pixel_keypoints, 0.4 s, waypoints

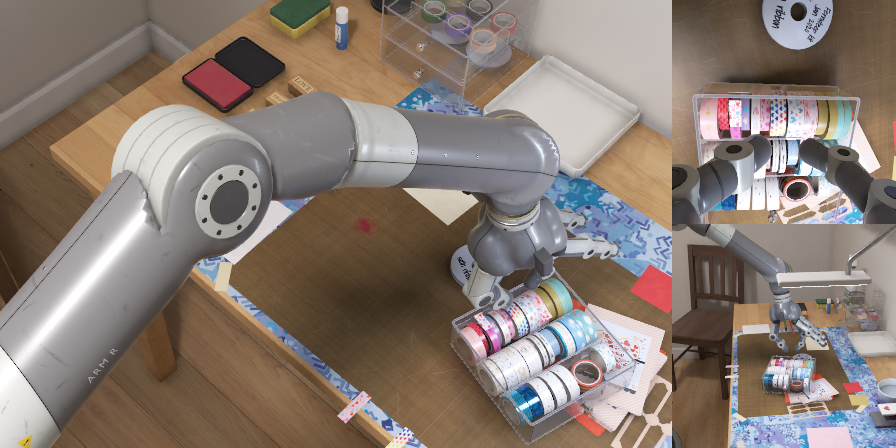R 233 81 1250, 18 55 82, 85 -51 15, 21, tips 0 -22 175, 30 121 160, 0 22 178, -30 124 157. Camera 1170, 1 -60 -80

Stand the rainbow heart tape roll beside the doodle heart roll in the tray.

R672492469661585471690557472t500497500i500503497m500501500r500500500
